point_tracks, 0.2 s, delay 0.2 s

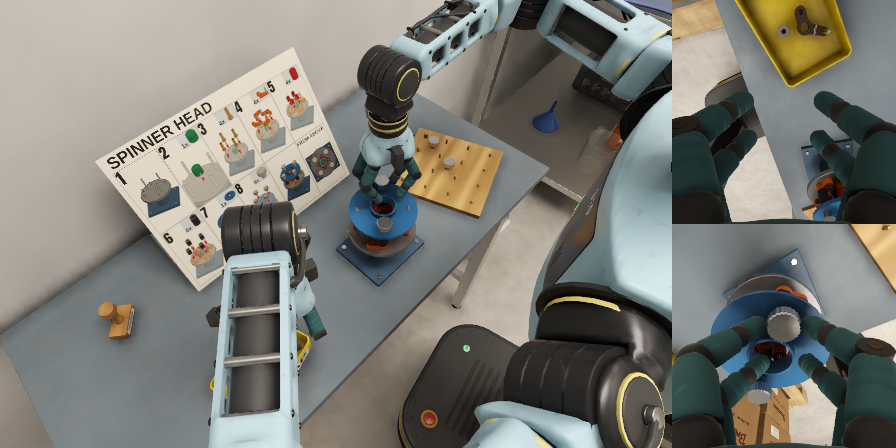R 89 -66 742, 7 63 78, 96 -26 12, 26, tips 18 -21 131, 19 21 131, -19 20 131, -19 -21 131. L -63 136 595, 5 56 83, -50 -70 50, 46, tips 19 31 131, 19 -31 131, -19 -32 131, -19 31 131. Base. Camera 739, -5 -56 -82
0: (386.5, 133.0, 0.649)
1: (372.7, 189.5, 0.739)
2: (396.9, 183.1, 0.745)
3: (0.018, -0.021, 0.131)
4: (0.019, 0.021, 0.131)
5: (-0.019, 0.020, 0.131)
6: (-0.019, -0.021, 0.131)
10: (277.6, 280.6, 0.496)
11: (281.1, 299.5, 0.612)
12: (301.9, 337.2, 0.578)
13: (0.019, 0.031, 0.131)
14: (0.019, -0.031, 0.131)
15: (-0.019, -0.032, 0.131)
16: (-0.019, 0.031, 0.131)
base: (0.000, 0.000, 0.000)

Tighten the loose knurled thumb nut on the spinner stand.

0: (384.9, 132.9, 0.648)
1: (374.4, 186.5, 0.742)
2: (388.6, 186.5, 0.741)
3: (0.018, -0.003, 0.123)
4: (0.019, -0.007, 0.117)
5: (-0.019, -0.008, 0.117)
6: (-0.019, 0.007, 0.117)
10: (277.6, 280.6, 0.496)
11: (281.1, 299.7, 0.612)
12: (301.8, 337.1, 0.578)
13: (0.019, 0.031, 0.130)
14: (0.019, -0.032, 0.131)
16: (-0.019, 0.032, 0.131)
